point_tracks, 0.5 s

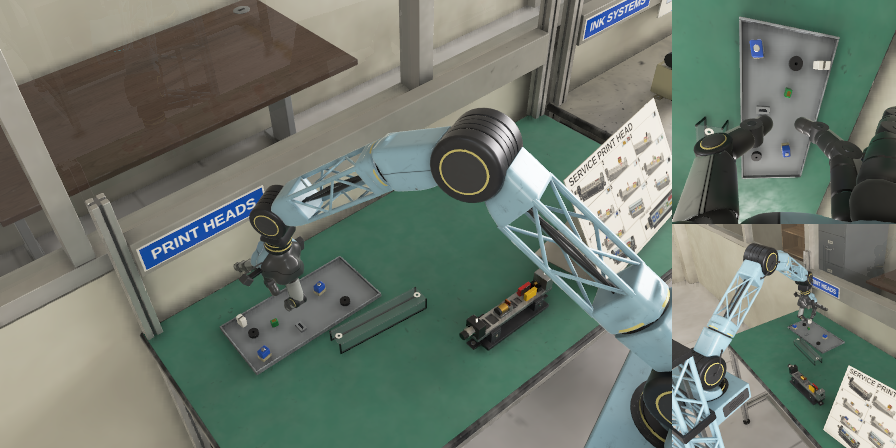R -124 163 1562, -1 67 74, -66 -56 50, 29, tips 0 -27 176, 30 125 157, 0 25 178, -30 123 159. Base. Camera 1279, -8 -73 -68
0: (278.3, 261.0, 1.474)
1: (287.5, 301.0, 1.550)
2: (274.2, 287.8, 1.574)
3: (0.000, -0.027, 0.176)
4: (0.030, 0.125, 0.157)
5: (0.000, 0.025, 0.178)
6: (-0.030, 0.123, 0.159)
base: (0.000, 0.000, 0.000)

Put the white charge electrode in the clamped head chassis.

0: (233.3, 266.0, 1.499)
1: (248.1, 306.1, 1.571)
2: (235.3, 294.3, 1.598)
6: (-0.030, 0.126, 0.156)
